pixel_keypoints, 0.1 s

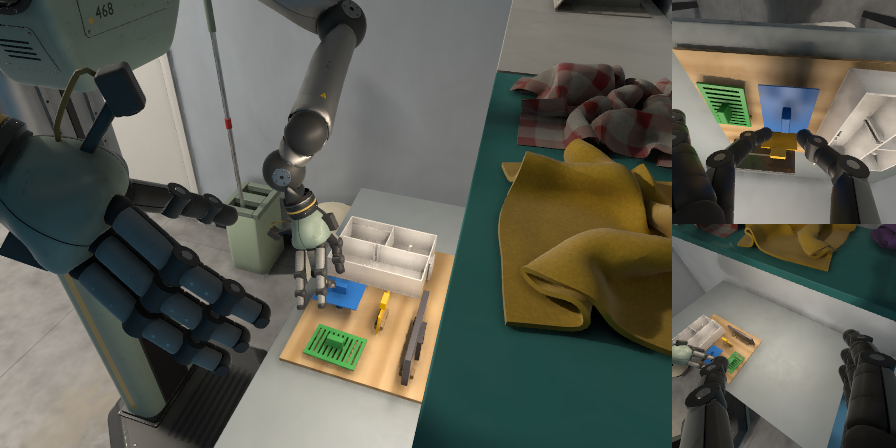R -86 30 345, 76 42 49, 23 53 -81, 126, tips 0 -75 145, 23 74 147, 0 74 147, -23 74 147. L -3 99 900, 38 83 40, 37 -54 76, 27, tips 0 24 145, 23 -103 129, 0 -21 147, -23 -103 129. Base. Camera 726, 0 -79 -61

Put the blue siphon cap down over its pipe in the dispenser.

R220448500385483500390659499 L476507509504572505497590512t500495500i500501501m500505500r500501501 B500500500
